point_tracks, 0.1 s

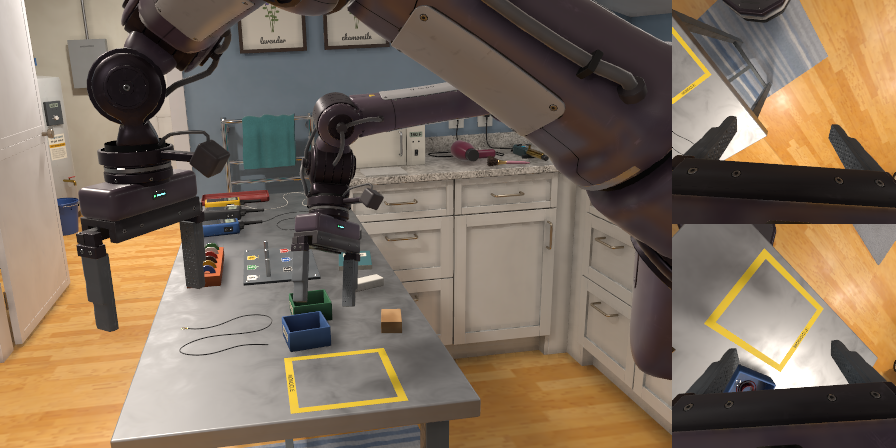R -16 111 960, -3 98 -17, -60 -16 -78, 110. L -185 72 637, 4 96 26, -50 25 -83, 110. Camera 472, -4 -96 -26
0: (327.6, 218.6, 0.981)
1: (349.4, 298.4, 1.011)
2: (297.4, 292.6, 0.909)
10: (138.7, 178.2, 0.605)
11: (101.3, 318.2, 0.583)
12: (196.7, 274.2, 0.691)

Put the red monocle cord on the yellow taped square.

0: (319.8, 210.1, 0.982)
1: (340.5, 284.2, 1.035)
2: (292.2, 289.5, 0.927)
10: (138.8, 178.6, 0.605)
11: (101.3, 318.5, 0.583)
12: (196.7, 274.5, 0.691)
